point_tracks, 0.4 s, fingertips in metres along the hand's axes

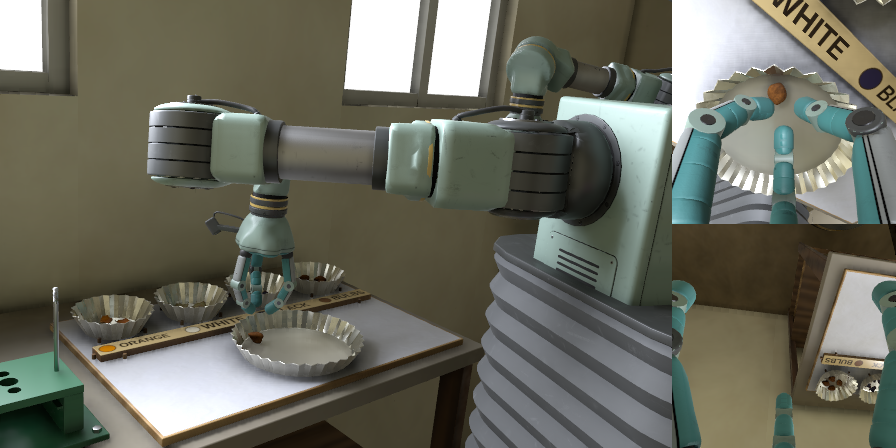R 326 -53 1206, -9 97 24, -94 -1 -33, 142, tips 0 -82 147, 71 41 147, -71 41 147. L -125 128 1057, -12 97 22, -31 -25 92, 20, tips 0 18 147, 15 -9 146, -16 -9 147. Base. Camera 468, 9 -97 -24
0: (521.5, 129.1, 1.177)
1: (547.8, 195.0, 1.233)
2: (473.0, 193.1, 1.179)
3 thumb: (0.000, -0.082, 0.147)
4 index: (0.071, 0.041, 0.147)
5 middle: (-0.071, 0.041, 0.147)
10: (265.1, 230.5, 1.030)
11: (255.7, 297.7, 1.075)
12: (260.7, 306.6, 1.038)
13 thumb: (0.000, 0.018, 0.147)
14 index: (0.015, -0.009, 0.146)
15 middle: (-0.016, -0.009, 0.147)
base: (0.000, 0.000, 0.000)

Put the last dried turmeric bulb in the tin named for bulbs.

0: (521.3, 129.1, 1.178)
1: (547.6, 195.1, 1.233)
2: (472.8, 193.2, 1.179)
10: (266.1, 233.2, 1.016)
11: (255.6, 300.1, 1.063)
12: (260.7, 309.9, 1.026)
14 index: (0.016, -0.009, 0.147)
15 middle: (-0.015, -0.009, 0.147)
